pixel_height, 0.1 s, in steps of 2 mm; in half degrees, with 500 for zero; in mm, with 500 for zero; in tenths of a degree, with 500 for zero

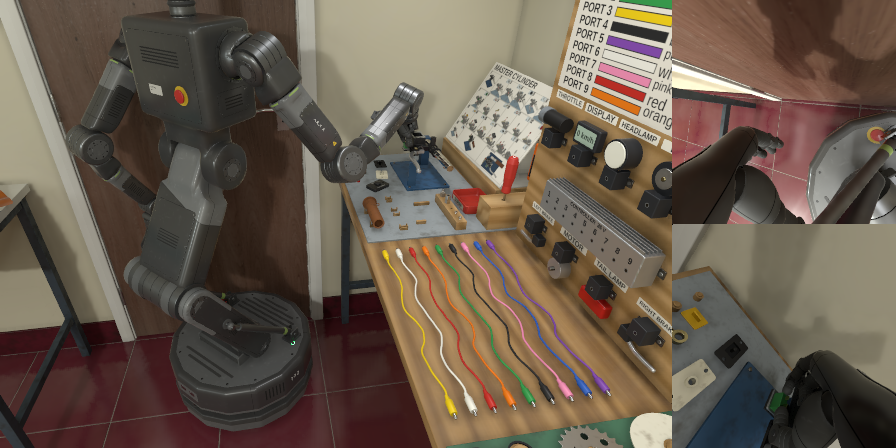R 235 559 1371, 31 95 5, -17 1 99, 7, tips 18 31 107, 19 61 109, 6 45 62, -10 42 56, -22 42 51. L -613 953 1264, 38 83 -40, 71 -54 -44, 96, tips 15 12 123, 21 -106 124, 4 -106 125, -13 -107 122, -28 -104 102. Base. Camera 1484, 0 54 84, 100 0 0

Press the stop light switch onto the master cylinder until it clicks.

R406146459500500500493t502518490i503481488m500500501r500500500l501499501 L166259266i500500500m500500500 B500500500
